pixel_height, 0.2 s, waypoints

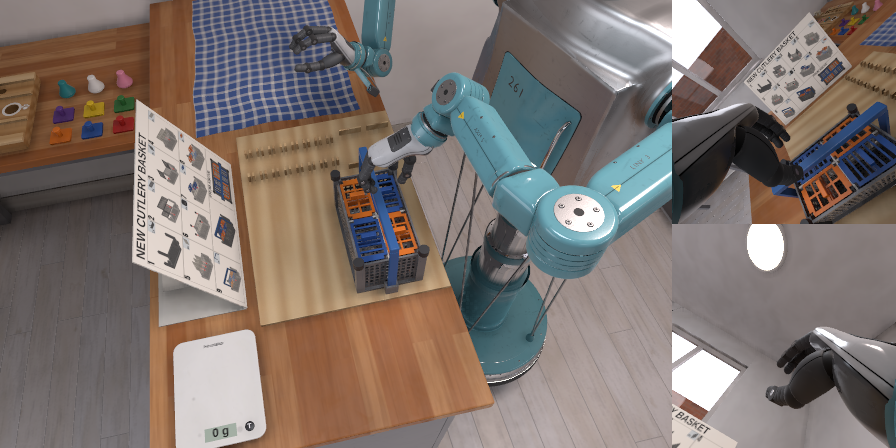R -113 713 916, -88 0 -47, 0 -100 0, 33, tips 15 23 124, 21 70 125, 4 71 126. L 59 764 613, -2 100 1, 98 2 20, 41, tips 15 -19 124, 21 -75 125, 4 -75 125. Base. Camera 1027, -4 83 56, 100 5 0

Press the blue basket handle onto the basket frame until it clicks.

R299057314500500500499t500500500i500499500m500500500 L398191278499500498501t500500500i500500500m500500500 B500500500
